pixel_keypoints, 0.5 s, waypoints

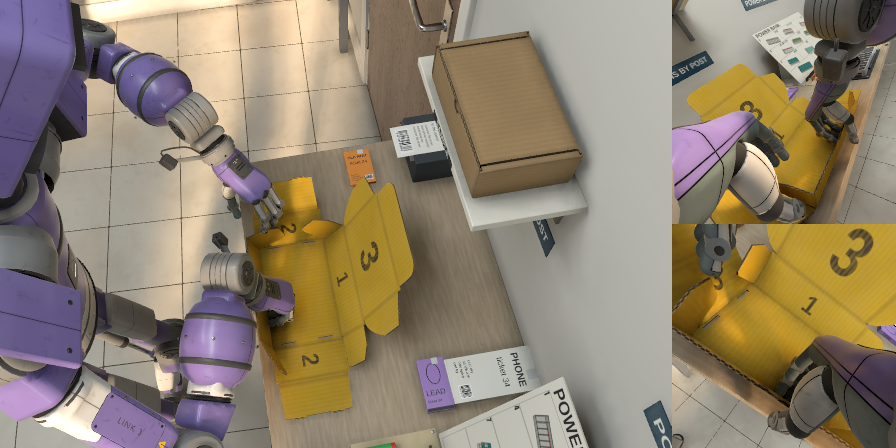R -138 162 1276, -31 50 81, 93 -1 36, 19, tips 15 27 125, 20 60 124, 4 62 124, -13 61 121. L -159 -9 1265, 4 65 76, -86 -36 35, 50, tips 15 -14 125, 21 -79 126, 4 -79 125, -12 -80 122. Base. Camera 1214, -2 -48 -88

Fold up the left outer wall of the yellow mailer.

R442588506414629503437628506t500502500i500505502m500504502r500500500 L414440491401490493436506504t500500500m500500500r500500500 B500500500
